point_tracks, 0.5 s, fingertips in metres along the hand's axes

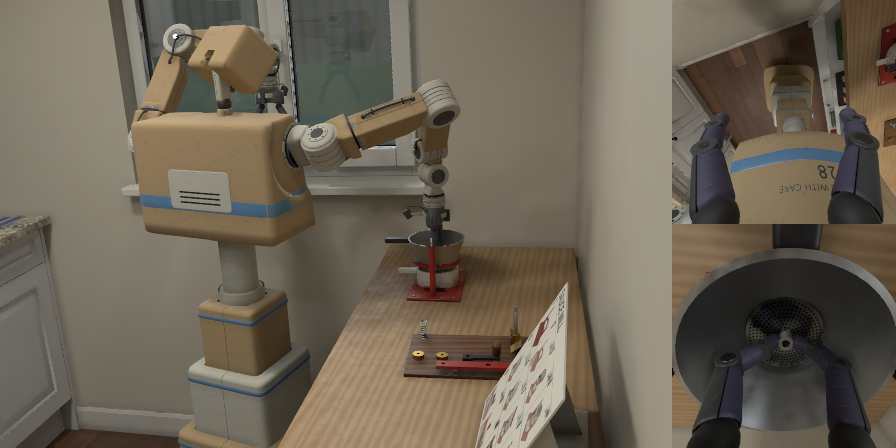R 281 88 2060, 9 95 31, 25 -32 91, 11, tips 0 -12 145, 0 15 146. L -184 -255 2158, 7 96 28, 87 8 -48, 126, tips 0 75 146, 0 -74 147. Base. Camera 783, -7 -96 -29
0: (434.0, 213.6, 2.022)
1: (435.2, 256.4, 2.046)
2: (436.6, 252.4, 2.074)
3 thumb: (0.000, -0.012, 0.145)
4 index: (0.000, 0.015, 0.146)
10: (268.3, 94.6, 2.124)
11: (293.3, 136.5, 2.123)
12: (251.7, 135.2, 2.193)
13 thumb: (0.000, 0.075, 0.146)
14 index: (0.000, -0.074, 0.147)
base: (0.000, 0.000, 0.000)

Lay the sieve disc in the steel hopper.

0: (433.7, 213.9, 2.022)
1: (434.5, 257.9, 2.038)
2: (436.7, 251.6, 2.082)
3 thumb: (0.000, -0.022, 0.146)
4 index: (0.000, 0.023, 0.146)
10: (268.3, 94.6, 2.124)
11: (293.2, 136.5, 2.123)
12: (251.6, 135.2, 2.193)
